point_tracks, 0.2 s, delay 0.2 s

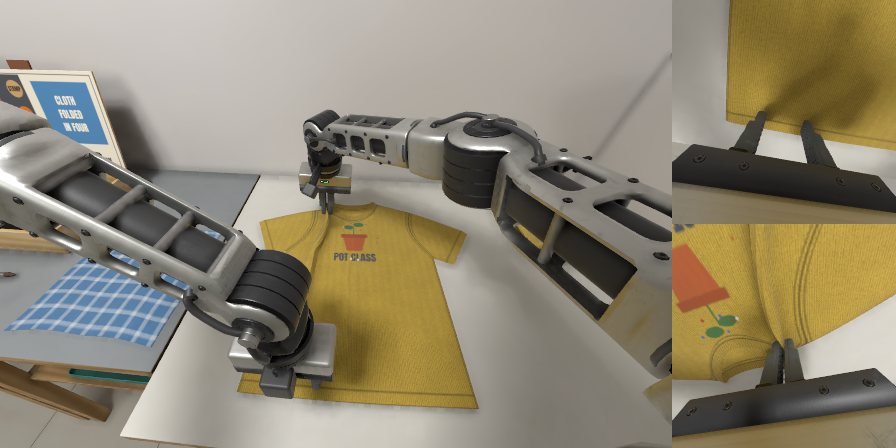R -21 -38 650, 1 65 76, -100 -7 6, 5. L -57 213 368, 0 73 68, 100 6 -7, 49. Base. Head -12 43. Camera 1229, 0 -73 -68
0: (324.6, 168.3, 0.558)
1: (331.4, 207.8, 0.649)
2: (321.4, 207.2, 0.650)
10: (282.4, 338.3, 0.287)
11: (318.7, 378.3, 0.366)
12: (269.6, 373.1, 0.371)
base: (0.000, 0.000, 0.000)
head: (-0.210, 0.749)

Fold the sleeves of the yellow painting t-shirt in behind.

0: (325.0, 169.8, 0.561)
1: (332.1, 209.1, 0.652)
2: (321.6, 208.4, 0.653)
10: (283.3, 340.2, 0.290)
11: (319.0, 379.6, 0.370)
12: (270.4, 374.4, 0.374)
